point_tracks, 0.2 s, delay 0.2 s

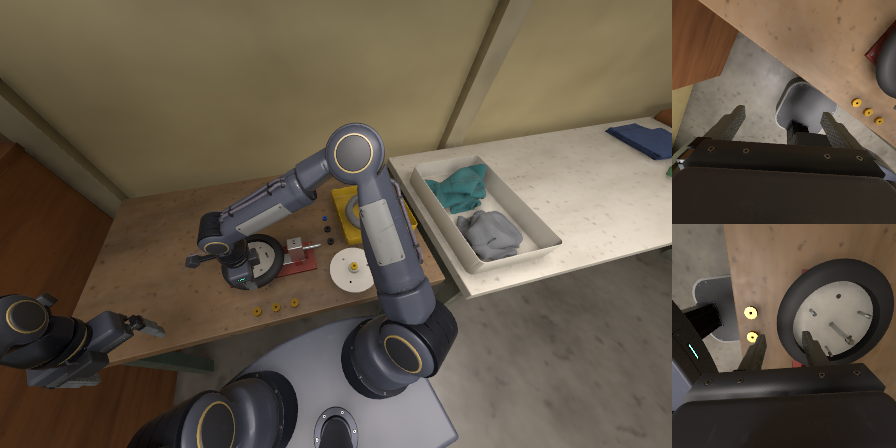R -240 149 635, 0 59 81, -37 -75 55, 52. L -419 261 449, 0 59 81, 73 -55 41, 110. Base. Camera 1508, 0 -59 -80
0: (235.2, 255.8, 0.538)
1: (252.3, 287.2, 0.615)
2: (248.3, 264.9, 0.655)
10: (69.1, 343.6, 0.353)
11: (160.2, 328.9, 0.476)
12: (88.2, 380.1, 0.423)
base: (0.000, 0.000, 0.000)

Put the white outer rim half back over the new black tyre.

0: (249.4, 248.5, 0.527)
1: (265.0, 281.4, 0.605)
2: (260.1, 259.1, 0.644)
10: (69.1, 343.7, 0.353)
11: (160.2, 328.9, 0.476)
12: (88.2, 380.1, 0.423)
